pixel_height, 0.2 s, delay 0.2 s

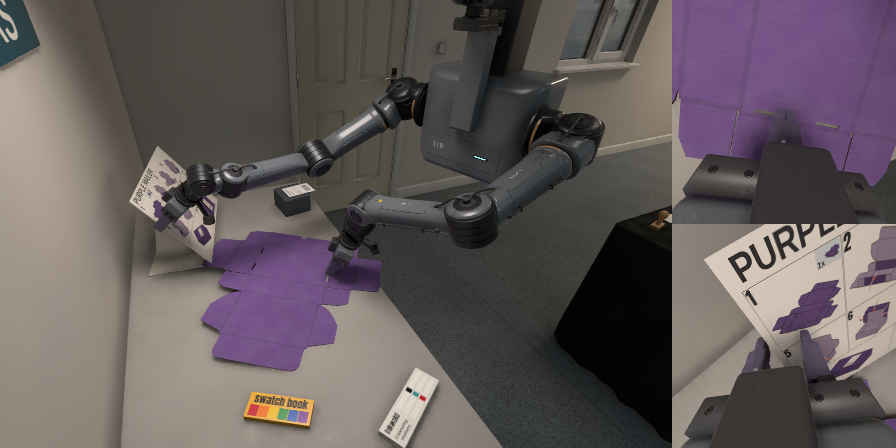R -490 575 877, -69 72 12, 16 -1 99, 42. L -5 741 864, -41 91 6, 13 0 99, 0. Base. Camera 760, 1 55 84, 100 -2 0

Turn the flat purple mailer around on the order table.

R164222181500500499499 L332272008500500498505 B500500500
